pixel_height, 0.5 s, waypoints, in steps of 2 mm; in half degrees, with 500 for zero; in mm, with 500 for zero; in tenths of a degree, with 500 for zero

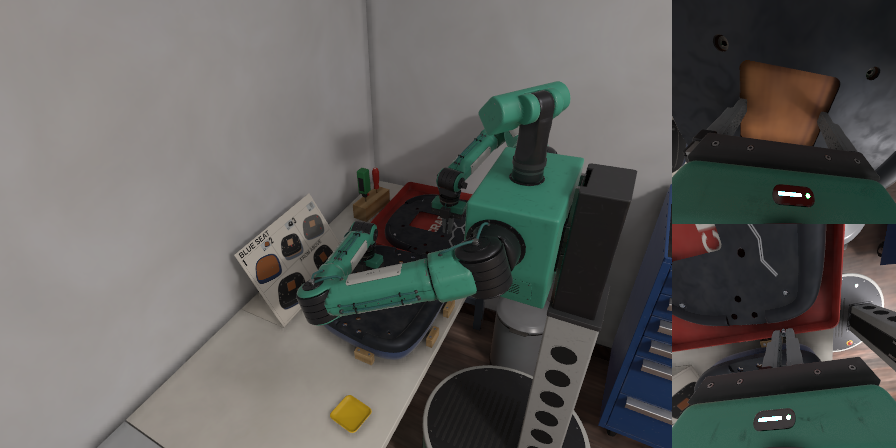R 311 982 1353, -1 100 3, 85 2 -53, 8. L 5 1054 1181, -1 100 0, 85 1 -53, 105. Base. Camera 1877, -5 56 83, 100 10 0

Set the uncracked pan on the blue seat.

R444232446500500500492 L366281412500499499505 B500500500
